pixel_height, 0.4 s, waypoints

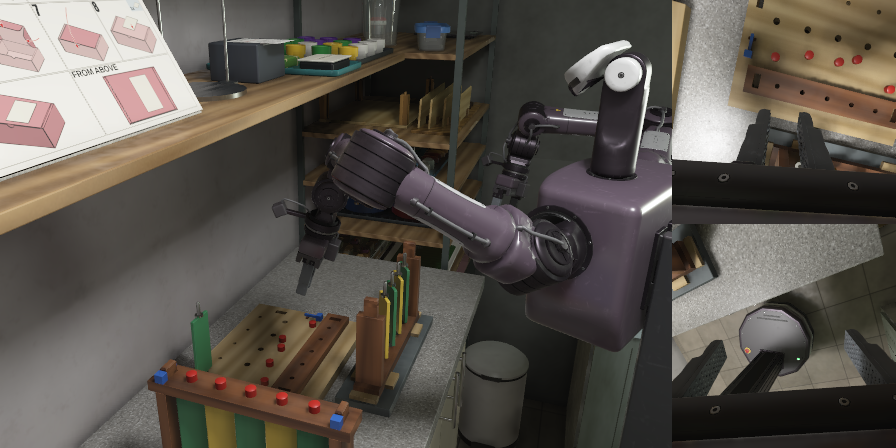R 436 596 1524, -24 96 -17, 59 28 76, 110. L -64 567 1099, -27 96 5, 20 0 98, 25. Base. Camera 828, 0 37 93, 100 0 0

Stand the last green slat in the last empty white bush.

R499220232 L227293231500545499500 B500500500
